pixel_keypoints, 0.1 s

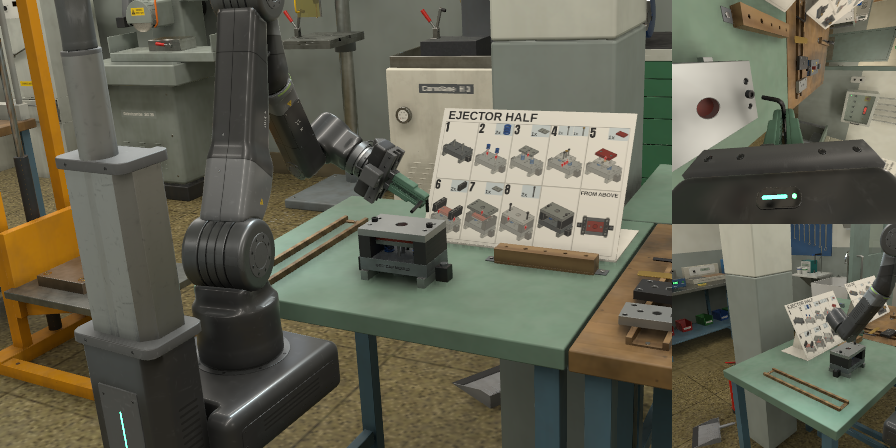R 158 -48 1631, 79 55 -27, 38 -79 -48, 6. Base. Camera 652, -8 -95 -31

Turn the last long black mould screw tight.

R534414503581472500585460502 B500500500
